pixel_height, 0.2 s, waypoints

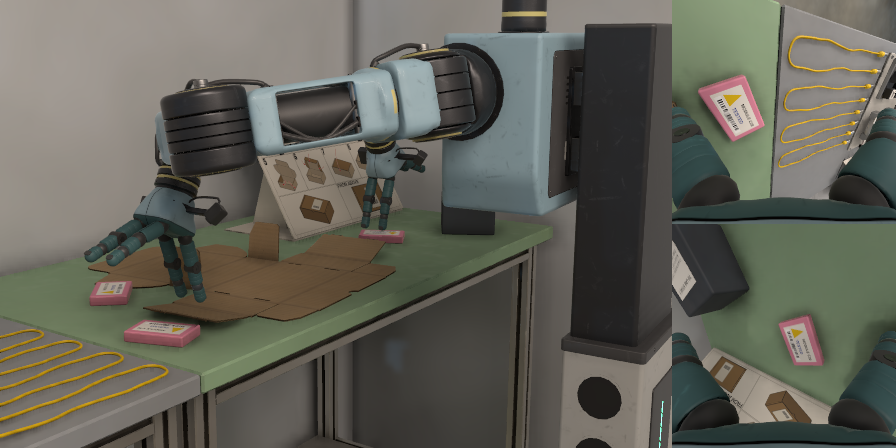R 119 331 1824, 24 88 41, -45 48 -75, 112, tips 19 -94 113, 19 95 112, -19 96 111, -19 -94 113. L -254 332 1194, -25 88 -40, -45 -47 -76, 112, tips 19 94 113, 19 -95 113, -19 -97 111, -19 95 113. Base. Camera 417, 0 20 98, 100 0 0

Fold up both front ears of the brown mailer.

R412205085500500499500t500500500i500500500m500499501r500500500 L192286085499500499500t500500500i500500500m500502501r500500500
